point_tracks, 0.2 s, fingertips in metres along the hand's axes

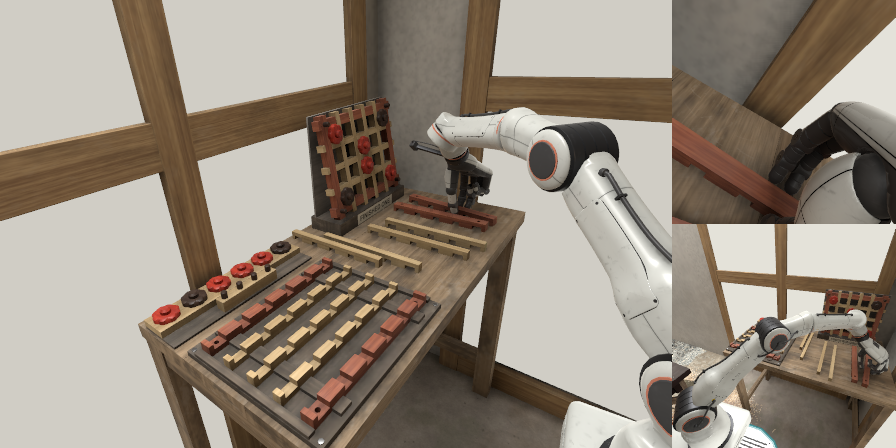R 383 -55 1194, 6 90 43, 72 -34 61, 33, tips 21 39 176, 33 94 178, 9 93 178, -14 57 94, -31 55 84. Base. Camera 524, -6 -90 -44
0: (461.7, 168.0, 1.142)
1: (453.9, 208.0, 1.178)
2: (462.9, 202.7, 1.210)
3 thumb: (0.021, 0.039, 0.176)
4 index: (0.033, 0.094, 0.178)
5 middle: (0.009, 0.093, 0.178)
6 ring: (-0.014, 0.057, 0.094)
7 little: (-0.031, 0.055, 0.084)
base: (0.000, 0.000, 0.000)

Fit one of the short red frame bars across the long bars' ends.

0: (461.7, 169.2, 1.143)
1: (453.6, 209.0, 1.179)
2: (462.6, 203.7, 1.211)
7 little: (-0.030, 0.055, 0.084)
